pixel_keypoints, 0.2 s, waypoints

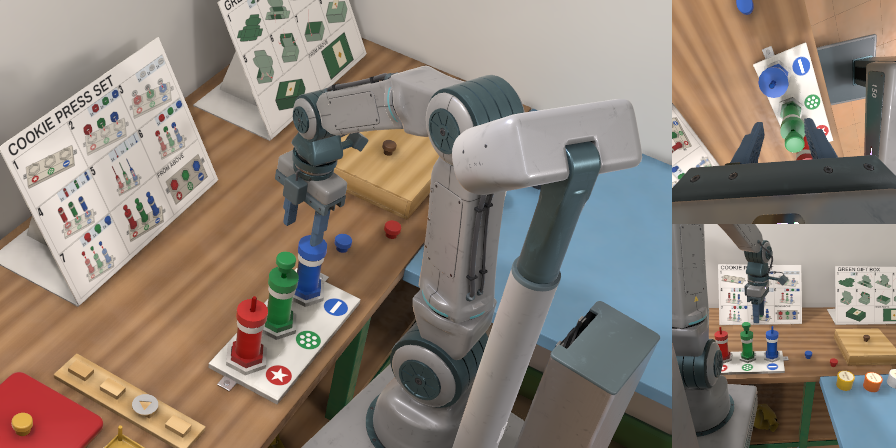R -52 5 1777, -14 75 65, 70 54 -47, 51. Base. Camera 1367, 13 -75 -65

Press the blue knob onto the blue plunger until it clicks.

R493401535466470532502501535 B500500500
